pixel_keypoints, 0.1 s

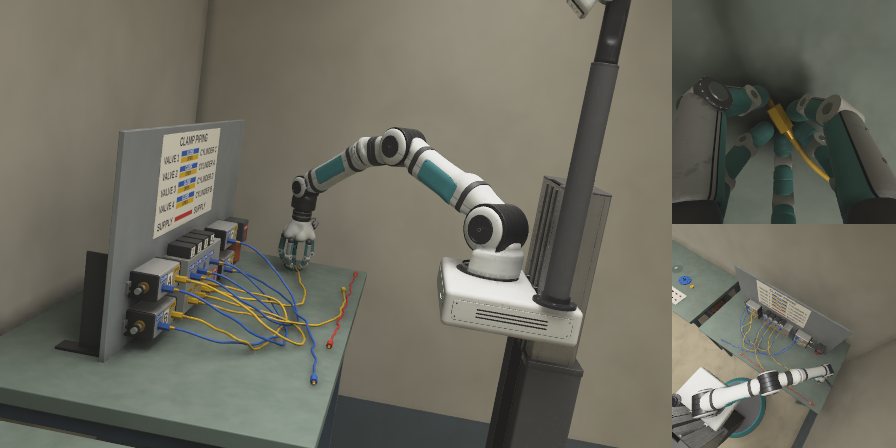R -130 129 2176, -16 96 24, 16 26 -95, 29, tips 0 -36 147, 17 -6 147, 9 13 147, -10 12 147, -17 -6 147. Base. Camera 565, 15 -97 -19

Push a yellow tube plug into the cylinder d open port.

R463505500457558498459563502t500496499i500500500m497496499r505498500l499500500 B500500500
